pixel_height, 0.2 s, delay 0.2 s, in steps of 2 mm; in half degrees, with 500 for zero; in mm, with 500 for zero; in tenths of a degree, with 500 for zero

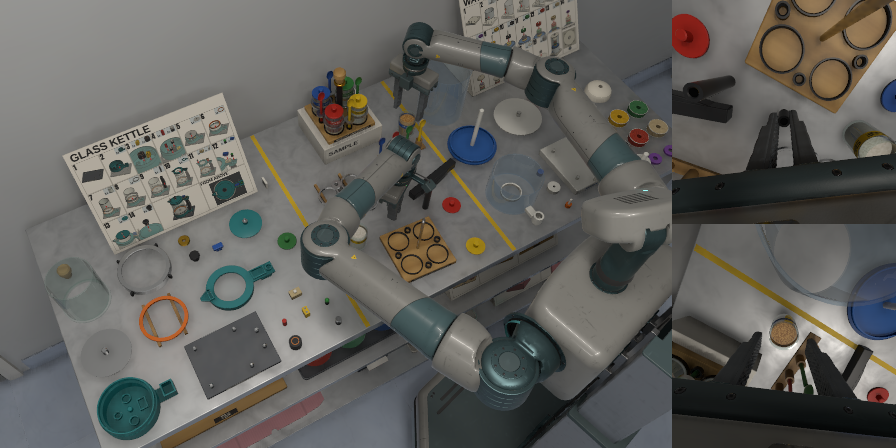R 204 1410 1228, 0 100 -1, 78 0 -62, 66. L 154 1480 926, 0 100 0, -46 0 -89, 16. Base. Camera 2291, 0 86 51, 100 0 0

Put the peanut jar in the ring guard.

L396197444500496500492 B500500500
